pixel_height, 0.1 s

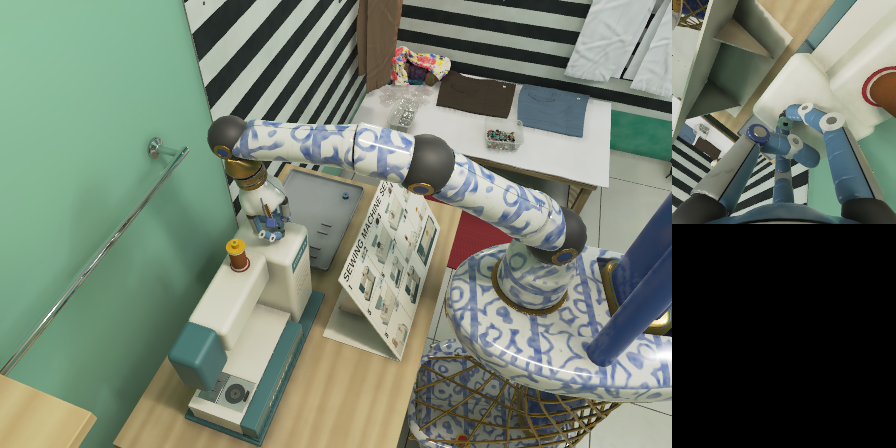R -118 802 651, 25 97 0, -95 25 18, 24, tips 0 29 103, 12 5 146, -17 8 148. Base. Camera 1102, 0 77 64, 100 1 0

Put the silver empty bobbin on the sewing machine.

R280230295500500500485i497499499m503500499 B500500500
